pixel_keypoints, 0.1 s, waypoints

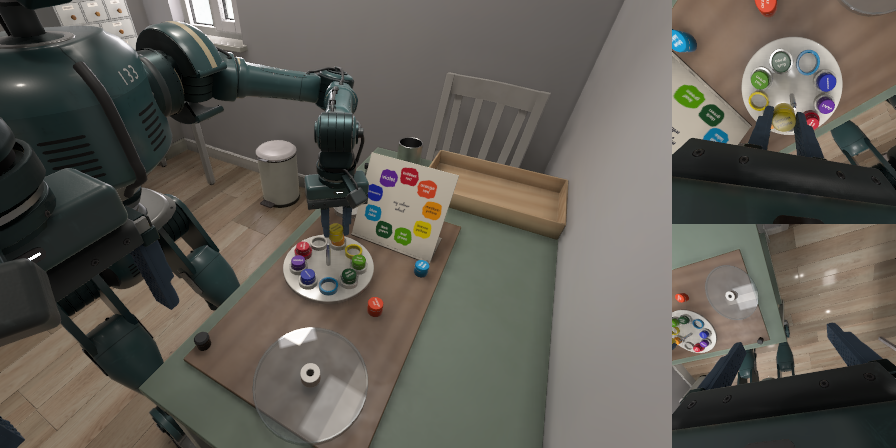R -176 92 243, 0 76 65, -49 56 -67, 110. L 0 11 678, -1 77 64, -98 11 -14, 28. Base. Camera 566, 0 -76 -64

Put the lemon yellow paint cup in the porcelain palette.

R150500499 L516436552504509547524505546 B500500500
